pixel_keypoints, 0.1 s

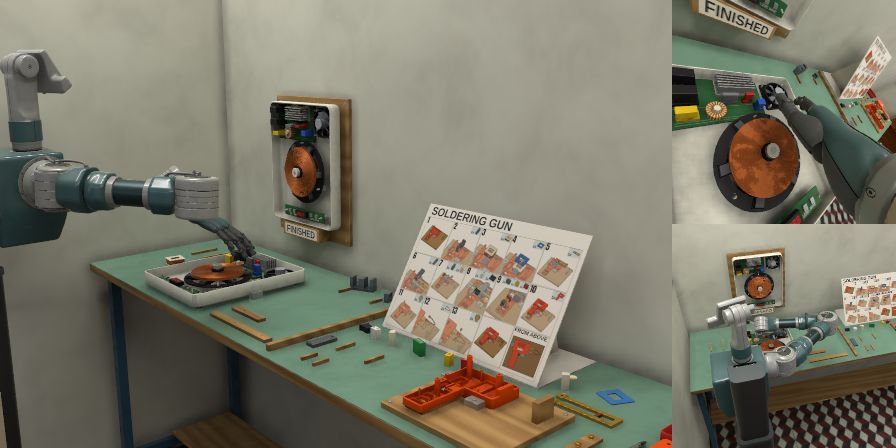R -314 83 1996, 2 97 23, 99 1 -12, 31, tips 65 97 78, 27 139 101, 5 147 108, -17 131 110, -40 107 98. Base. Camera 605, -1 -98 -22

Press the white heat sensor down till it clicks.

R378479500373545500389545500t496499501i496490509m499493505r500503497l499510493 B500500500
